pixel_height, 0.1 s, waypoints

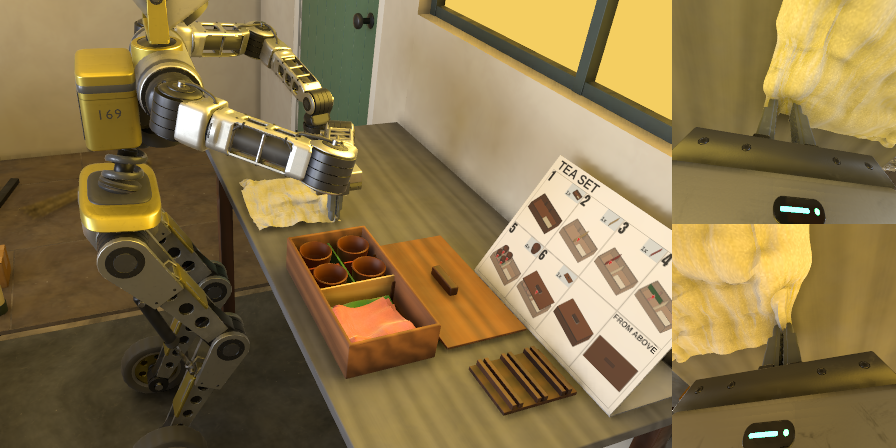R 48 789 1288, 1 100 0, 93 -1 37, 2. L -5 789 1476, 1 100 1, -93 1 -36, 19. Base. Camera 803, 4 53 84, 100 -7 0

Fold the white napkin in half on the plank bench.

R333214011500500501498 L311177009500500501492 B500500500
